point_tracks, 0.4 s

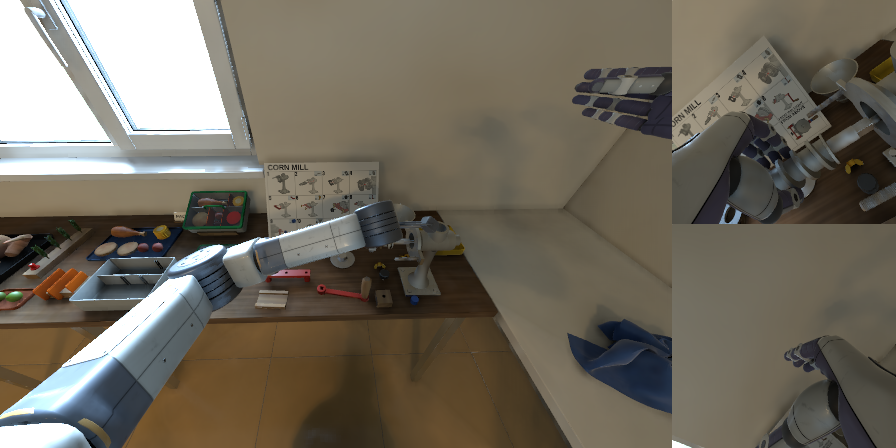R 356 -193 305, -79 -38 49, 62 -47 63, 96, tips 15 -12 123, 21 106 124, 4 106 125, -13 107 122, -28 104 102. L 94 43 604, 3 63 77, 0 77 -63, 34, tips 14 -22 124, 21 -71 125, 4 -71 125, -13 -71 121, -27 -66 109. Head -2 40. Camera 620, 0 -76 -64
0: (743.1, 89.2, 0.247)
1: (601.6, 84.6, 0.269)
2: (591.6, 78.3, 0.342)
3: (0.015, -0.012, 0.123)
4: (0.021, 0.106, 0.124)
5: (0.004, 0.106, 0.125)
6: (-0.013, 0.107, 0.122)
7: (-0.028, 0.104, 0.102)
10: (374.7, 208.5, 0.511)
11: (370.9, 247.4, 0.587)
12: (369.0, 230.8, 0.621)
13: (0.014, -0.022, 0.124)
14: (0.021, -0.071, 0.125)
15: (0.004, -0.071, 0.125)
16: (-0.013, -0.071, 0.121)
17: (-0.027, -0.066, 0.109)
head: (-0.027, 0.699)

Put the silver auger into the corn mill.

0: (744.4, 89.0, 0.246)
1: (602.4, 84.4, 0.268)
2: (592.2, 78.1, 0.341)
10: (388.6, 207.9, 0.510)
11: (382.7, 244.5, 0.591)
12: (380.8, 232.4, 0.616)
13: (0.018, -0.066, 0.104)
14: (0.020, -0.045, 0.116)
15: (0.004, -0.058, 0.121)
16: (-0.012, -0.066, 0.120)
